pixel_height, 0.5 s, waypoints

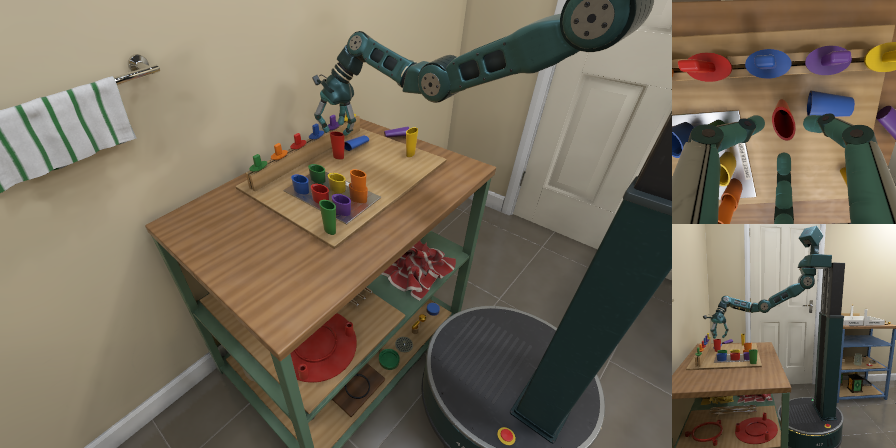R -30 554 1119, -5 100 8, 97 3 24, 53, tips 0 -35 153, 30 17 152, -30 17 152. Base. Camera 679, -4 65 76, 100 6 0

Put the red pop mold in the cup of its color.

R337133098500500500486t500506499i495497498m505497498 B500500500
